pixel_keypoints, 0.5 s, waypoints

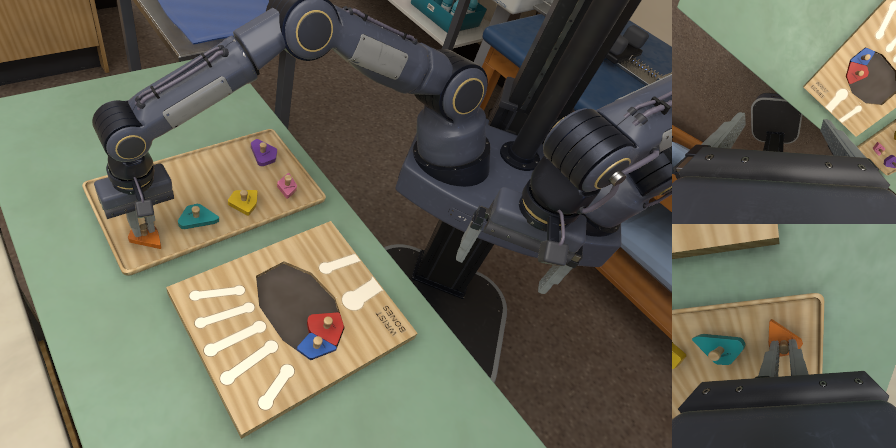R -346 5 914, -16 63 76, -84 32 -44, 13. L 237 62 720, -15 63 76, -93 -36 11, 110. Base. Camera 787, 16 -63 -76

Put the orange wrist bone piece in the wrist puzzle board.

R313416439328491440315492450 L705481500622538500710589500 B500500500
